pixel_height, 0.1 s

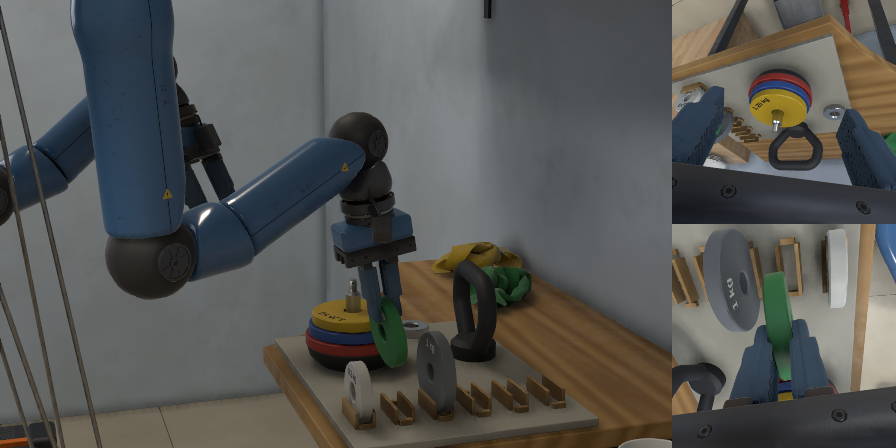R 59 430 1395, 15 99 5, -93 16 -32, 16. L -183 343 1642, 41 90 -16, 30 3 95, 94. Base. Camera 580, 0 22 98, 100 1 0

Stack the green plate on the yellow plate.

R374291167506494484484 L214205238 B500500500
